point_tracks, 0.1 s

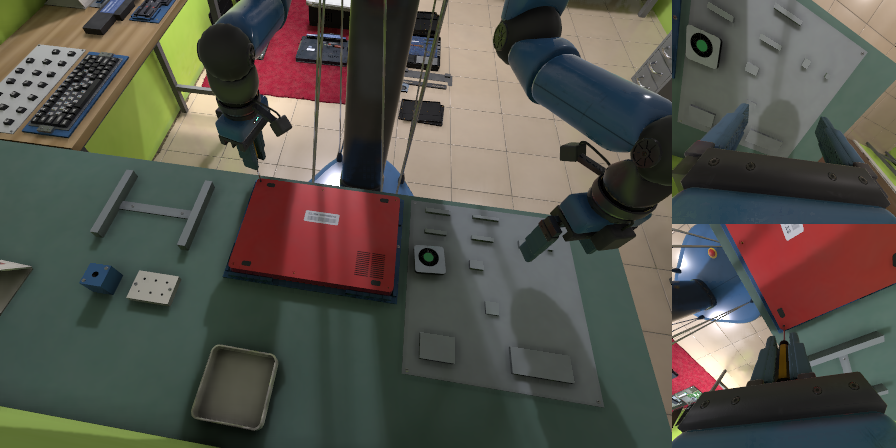R -161 -131 698, -2 51 86, -40 78 -48, 18. L 358 37 566, -2 52 86, 99 -11 9, 94. Base. Camera 633, 2 -52 -86
0: (240.7, 108.8, 0.595)
1: (258.2, 150.3, 0.707)
2: (248.5, 163.5, 0.689)
10: (609.6, 203.9, 0.463)
11: (591.3, 241.9, 0.571)
12: (524.9, 250.4, 0.561)
base: (0.000, 0.000, 0.000)

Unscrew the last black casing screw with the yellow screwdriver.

0: (240.9, 109.6, 0.598)
1: (253.7, 153.6, 0.706)
2: (253.3, 161.3, 0.695)
10: (609.5, 204.1, 0.463)
11: (591.3, 242.0, 0.571)
12: (524.8, 250.6, 0.560)
